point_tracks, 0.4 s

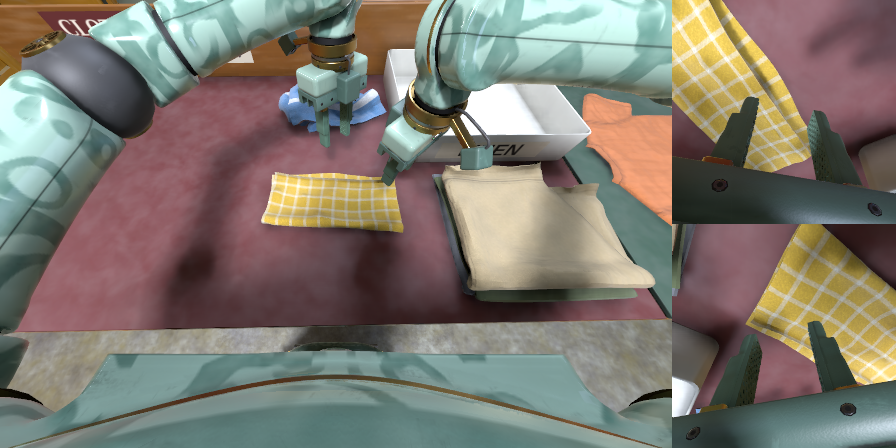R 110 -96 399, -5 35 94, -73 63 -28, 40. L -2 -176 437, 2 57 82, 73 -57 37, 43. Base. Head 0 62. Camera 405, 0 -47 -88
0: (425.7, 115.2, 0.287)
1: (407.4, 159.7, 0.407)
2: (385.3, 178.8, 0.391)
10: (331.9, 61.4, 0.338)
11: (345.6, 126.3, 0.448)
12: (322.0, 139.8, 0.425)
base: (0.000, 0.000, 0.000)
head: (0.001, 1.083)

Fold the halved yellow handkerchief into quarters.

0: (429.3, 151.5, 0.279)
1: (413.0, 186.8, 0.399)
2: (384.4, 200.8, 0.387)
10: (365.6, 74.8, 0.336)
11: (373.5, 140.3, 0.441)
12: (345.9, 149.8, 0.424)
